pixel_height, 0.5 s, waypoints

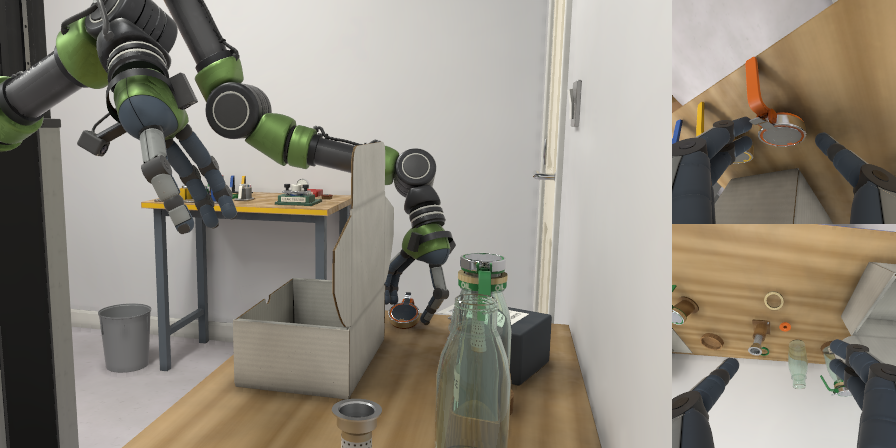R -135 93 652, 44 89 -12, 10 8 99, 99, tips 0 -59 145, 12 58 147, -12 58 147. L 129 325 1127, -26 97 1, 65 18 -73, 69, tips 0 43 146, 12 -42 147, -12 -42 147. Base. Camera 362, 0 16 99, 100 0 0

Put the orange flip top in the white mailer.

R200212269500500500501t500500500i500500500m500500500 L406309029500500500484t500492500i500508500m500508500 B500500500
